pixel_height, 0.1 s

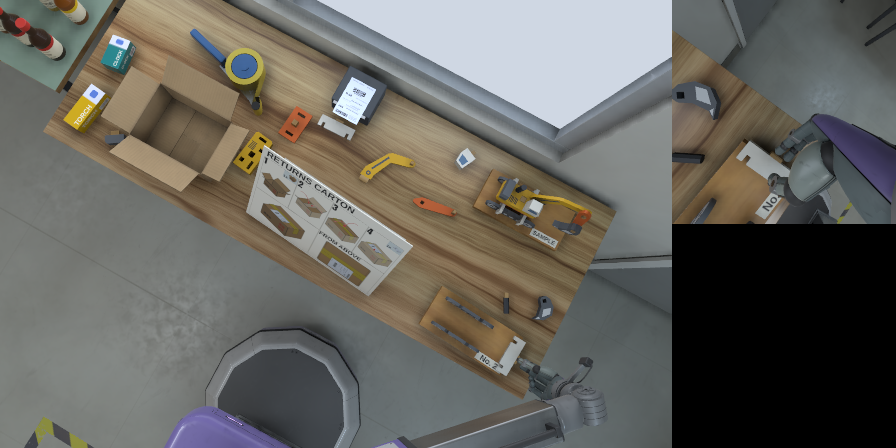R 508 1355 -232, -64 65 41, 54 76 -36, 26, tips 15 27 122, 24 68 123, 6 68 123, -9 32 79, -19 32 70. Base. Camera 1416, 1 99 10, 100 -1 0

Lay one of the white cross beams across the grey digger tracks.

R522362054501500501501t500500500i500500500m500500500r500500500l501501500 B500500500
